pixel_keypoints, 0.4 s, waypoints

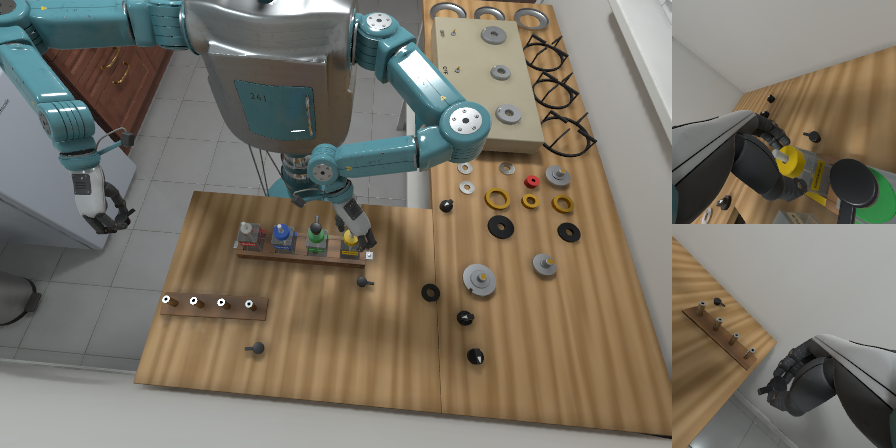R -485 -14 738, 0 43 90, -2 90 -43, 19, tips 15 29 124, 24 63 125, 6 64 125. L 40 33 830, -1 43 90, -74 -61 28, 54, tips 15 -12 124, 24 -81 125, 6 -81 125. Base. Camera 893, 1 -43 -90

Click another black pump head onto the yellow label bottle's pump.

R249448501287482496284497505t501516495i498491497m500492497 L518486499503513490527521508t500493499i500506500m500505500 B500500500
